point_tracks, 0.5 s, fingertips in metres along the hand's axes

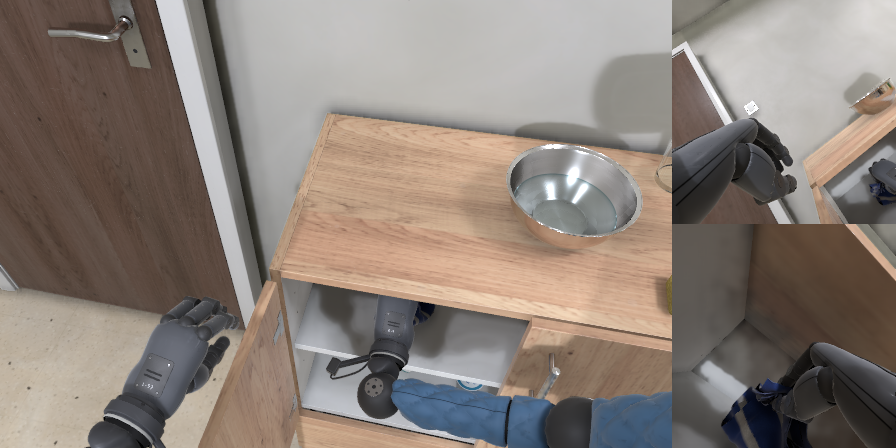R 112 117 1049, 24 -28 93, 12 -94 -32, 0, tips 16 36 124, 24 51 125, 6 51 125, -13 47 120. L -143 138 711, 31 -12 94, -22 96 19, 12, tips 17 -32 124, 25 -61 124, 6 -61 124, -14 -61 121. Camera 1513, -2 -66 -75
0: (385.3, 313.9, 0.938)
1: (394.5, 290.8, 1.053)
2: (396.2, 281.1, 1.046)
3 thumb: (0.016, 0.036, 0.124)
4 index: (0.024, 0.051, 0.125)
5 middle: (0.006, 0.051, 0.125)
6 ring: (-0.013, 0.047, 0.120)
10: (165.8, 366.9, 0.598)
11: (219.6, 344.3, 0.714)
12: (224.2, 320.8, 0.708)
13 thumb: (0.017, -0.032, 0.124)
14 index: (0.025, -0.061, 0.124)
15 middle: (0.006, -0.061, 0.124)
16 ring: (-0.014, -0.061, 0.121)

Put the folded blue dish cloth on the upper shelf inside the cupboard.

0: (383.4, 318.7, 0.943)
1: (391.6, 296.2, 1.058)
2: (393.2, 286.4, 1.052)
3 thumb: (0.018, 0.049, 0.120)
4 index: (0.023, 0.043, 0.122)
5 middle: (0.006, 0.046, 0.123)
10: (165.6, 367.1, 0.598)
11: (219.5, 344.5, 0.714)
12: (224.2, 320.8, 0.708)
16 ring: (-0.014, -0.062, 0.121)
